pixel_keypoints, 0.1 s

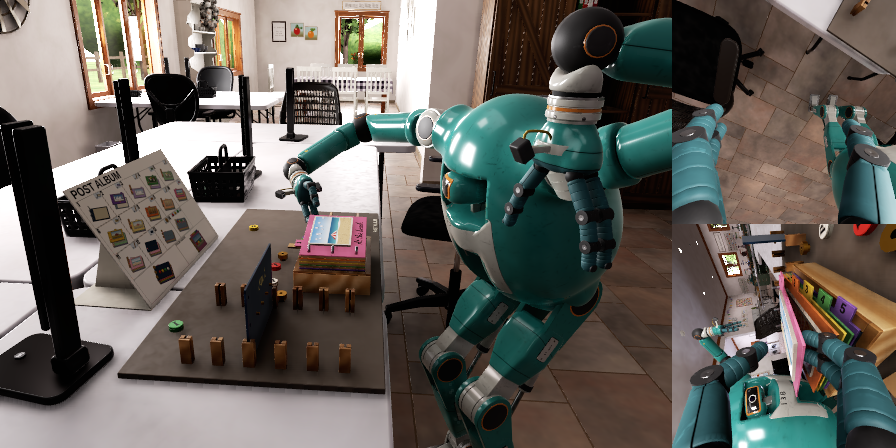R -52 -33 1196, 31 55 -78, -1 82 57, 35, tips 0 -26 145, 12 26 147, -12 27 147. L 279 14 599, -1 94 35, -35 -34 88, 126, tips 0 75 145, 12 -74 147, -12 -74 147. Base. Camera 1275, 1 -94 -35

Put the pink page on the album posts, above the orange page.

R468445506478466508478490504t500500500i500500500m500500500 B500500500
